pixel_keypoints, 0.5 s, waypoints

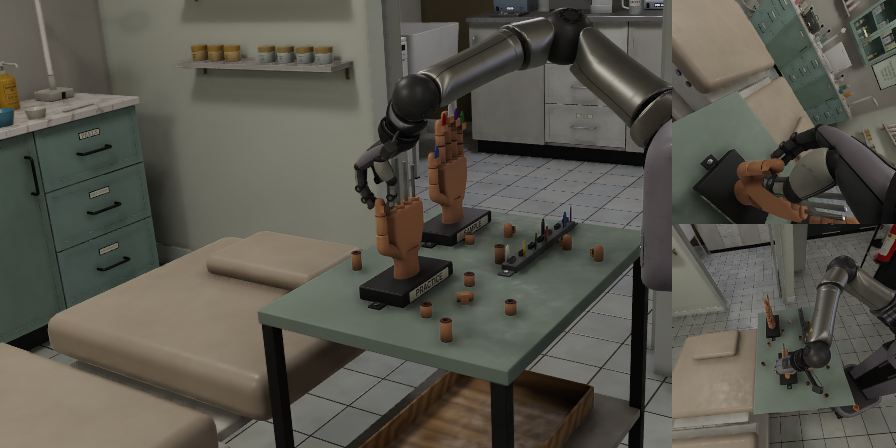R 73 -37 1457, 20 90 39, -76 -11 64, 23, tips 13 21 104, 19 56 106, 5 56 106, -9 36 47. Base. Camera 1468, -8 -95 -31

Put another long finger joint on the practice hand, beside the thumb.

R522292503548394509518394505t500495500i500508500m501508499r500498508 B500500500
